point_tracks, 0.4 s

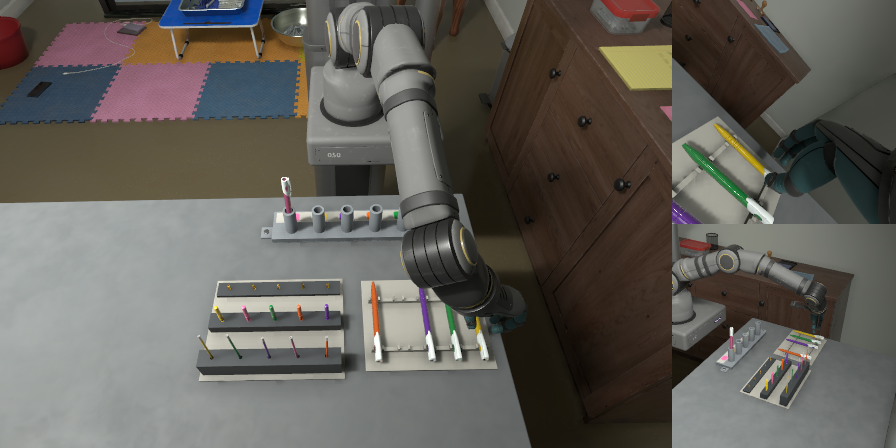R 211 141 584, -1 63 78, 100 1 0, 20, tips 13 23 105, 20 55 105, 6 56 105. Base. Camera 602, -2 -62 -79
0: (513.1, 277.9, 0.490)
1: (469.7, 322.0, 0.584)
2: (498.0, 322.4, 0.584)
3: (0.013, 0.023, 0.105)
4: (0.020, 0.055, 0.105)
5: (0.006, 0.056, 0.105)
base: (0.000, 0.000, 0.000)

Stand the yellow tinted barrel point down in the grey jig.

0: (513.0, 282.1, 0.491)
1: (471.5, 325.0, 0.586)
2: (499.8, 324.5, 0.585)
3: (0.012, 0.022, 0.105)
